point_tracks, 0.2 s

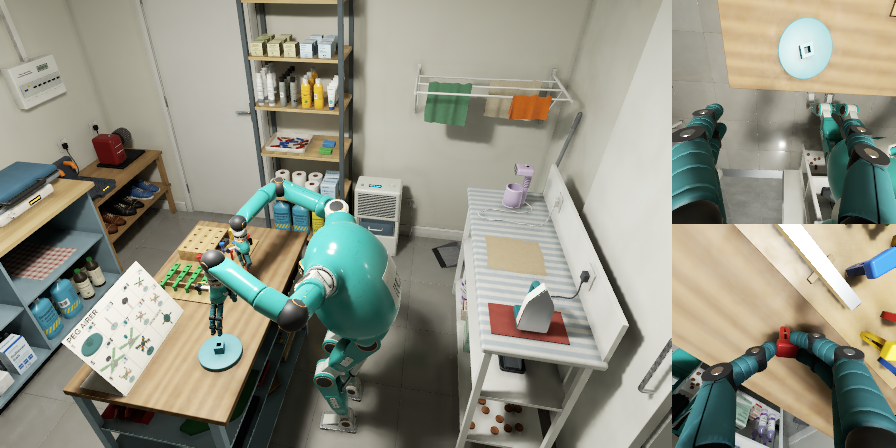R -414 186 1970, 3 81 59, -56 -47 68, 15, tips 0 -16 145, 12 14 145, -12 19 147. L -370 303 1430, 1 81 58, 20 -57 80, 126, tips 0 75 145, 12 -74 147, -12 -74 147. Base. Camera 2201, -2 -81 -58
0: (241.3, 243.0, 1.900)
1: (247.0, 265.4, 1.958)
2: (243.8, 261.3, 1.982)
3: (0.000, -0.016, 0.145)
4: (0.012, 0.014, 0.145)
5: (-0.012, 0.019, 0.147)
10: (218.6, 287.4, 1.361)
11: (233.3, 297.9, 1.489)
12: (215.5, 330.2, 1.372)
13: (0.000, 0.075, 0.145)
14: (0.012, -0.074, 0.147)
15: (-0.012, -0.074, 0.147)
base: (0.000, 0.000, 0.000)

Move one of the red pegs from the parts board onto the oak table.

0: (241.6, 245.0, 1.898)
1: (246.6, 265.8, 1.966)
2: (244.3, 263.5, 1.978)
3: (0.000, -0.011, 0.143)
4: (0.012, 0.014, 0.146)
5: (-0.012, 0.011, 0.145)
